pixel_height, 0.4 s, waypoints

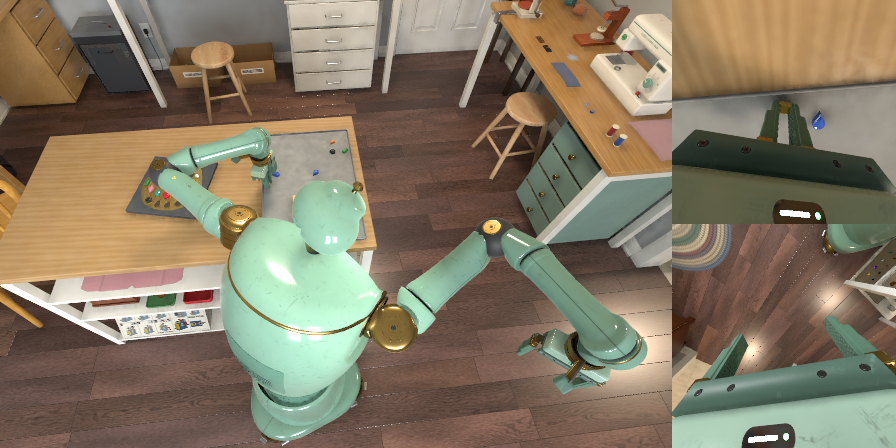R 475 816 157, 0 100 0, -83 0 56, 110. L -244 986 817, 1 100 1, 20 -1 98, 14. Base. Camera 1009, 0 84 54, 100 0 0

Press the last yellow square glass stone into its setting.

L262177049500493500494 B500500500
